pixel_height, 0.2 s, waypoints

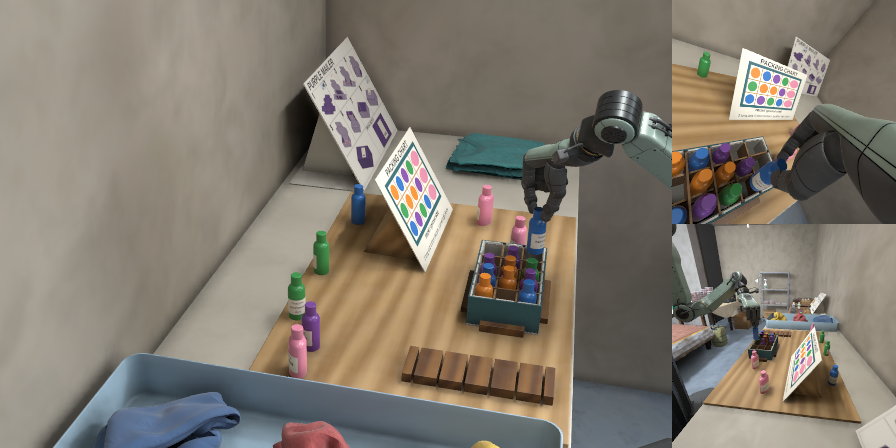R 380 714 1435, -2 100 5, -44 -6 89, 5, tips 19 38 148, 22 71 150, 8 53 77, -13 51 68. Base. Camera 908, 0 46 89, 100 0 0

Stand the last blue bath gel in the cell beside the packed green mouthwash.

R538211188499500500495t502512496i502488496m500500500r500500500 B500500500
